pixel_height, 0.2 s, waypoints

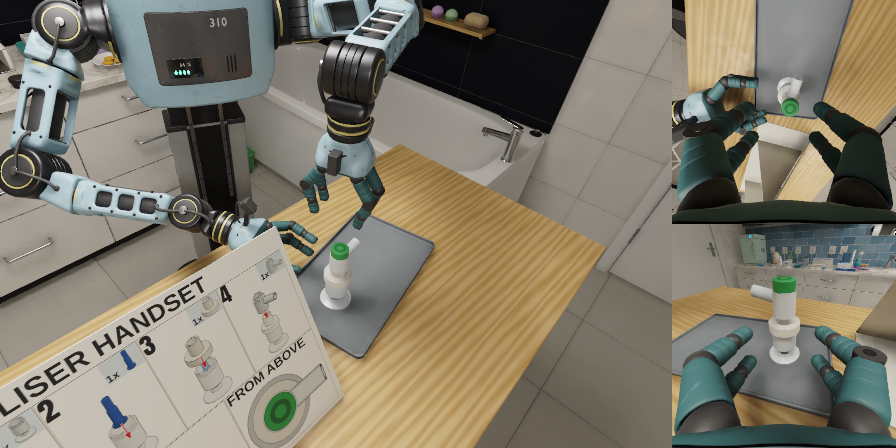R -32 558 521, 94 19 -30, -30 0 -95, 64, tips 19 -40 131, 19 40 131, -19 40 131, -19 -41 131. L 33 426 516, -1 100 -1, 90 0 -43, 60, tips 19 38 131, 19 -38 131, -19 -38 131, -19 38 131. Base. Camera 641, 4 67 74, 100 -6 0

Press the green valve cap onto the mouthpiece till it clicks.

R292251100500500500501t500500500i500500500m500500500r500500500 L341203219501500500499i500500500m500500500r500500500 B500500500
